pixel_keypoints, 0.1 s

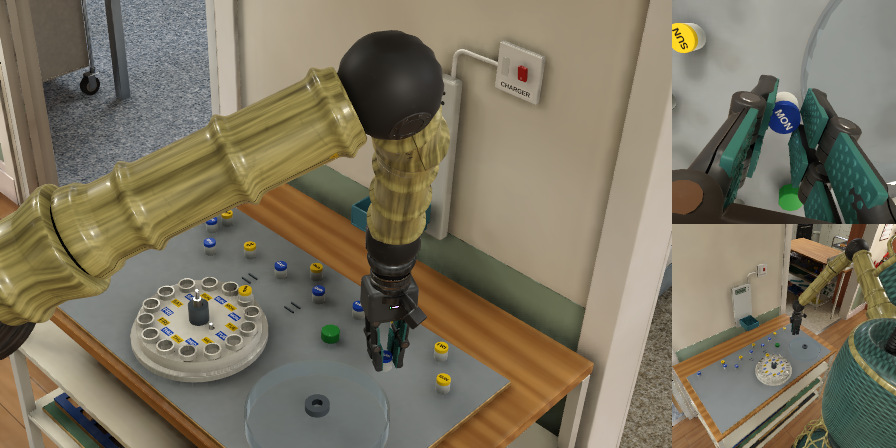R 81 209 1678, -2 82 58, -97 13 -22, 21. Base. Camera 1243, 2 -81 -58

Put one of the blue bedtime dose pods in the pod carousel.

R519581514527662513506667514 B500500500
